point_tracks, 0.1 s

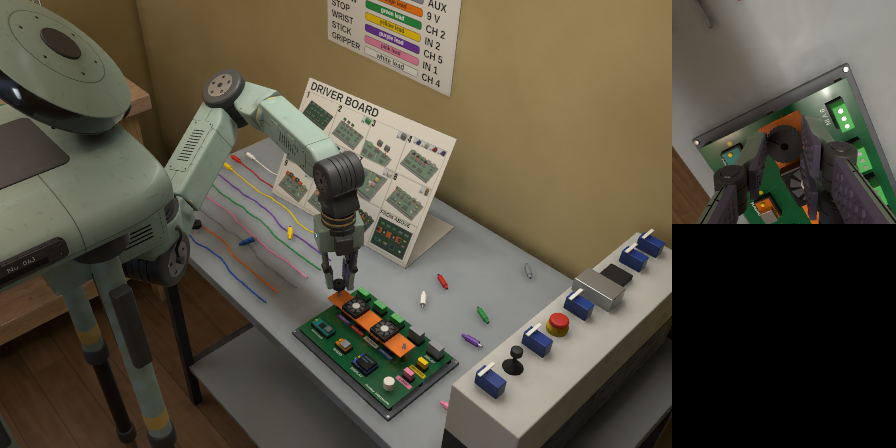R 5 105 1283, 0 77 63, 97 -16 19, 24. Base. Camera 995, 0 -77 -63
0: (337.7, 229.8, 1.207)
1: (326.9, 278.9, 1.279)
2: (348.5, 275.0, 1.287)
base: (0.000, 0.000, 0.000)

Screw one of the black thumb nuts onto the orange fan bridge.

0: (337.5, 231.9, 1.208)
1: (329.5, 280.8, 1.280)
2: (346.3, 277.2, 1.287)
